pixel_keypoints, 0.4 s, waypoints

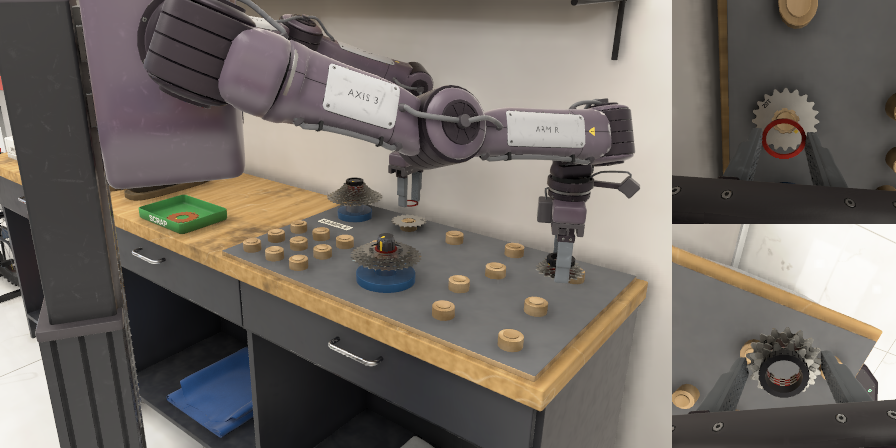R 374 68 1046, 2 93 36, -27 35 -90, 73. L 177 -61 1516, 2 93 36, -66 28 -70, 43. Base. Camera 1355, -2 -93 -36

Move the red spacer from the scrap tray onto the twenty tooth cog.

R730457500721544496723575504 L573412508566487510578478505 B500500500
